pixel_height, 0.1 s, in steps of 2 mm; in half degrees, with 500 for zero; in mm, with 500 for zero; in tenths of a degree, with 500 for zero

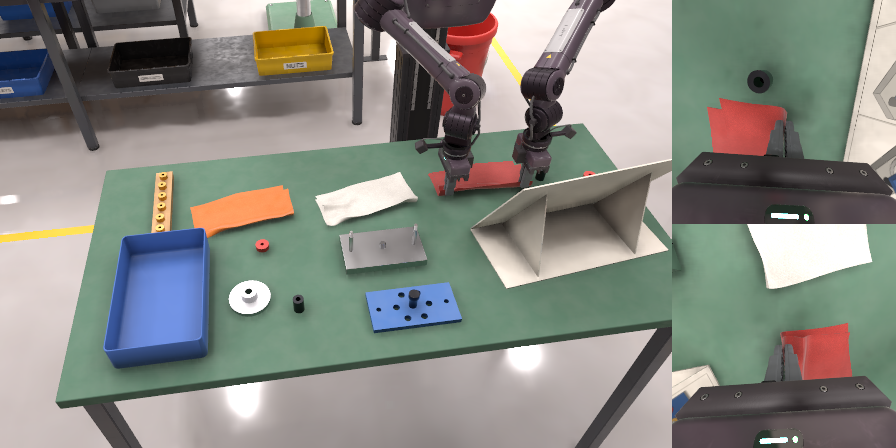R 279 987 1086, 0 100 0, -14 0 99, 3. L 479 987 1113, 0 100 0, 14 0 -99, 3. Base. Camera 1872, -1 72 70, 100 1 0

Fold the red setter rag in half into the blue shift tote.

R448187444500500500499 L523179444500500500497
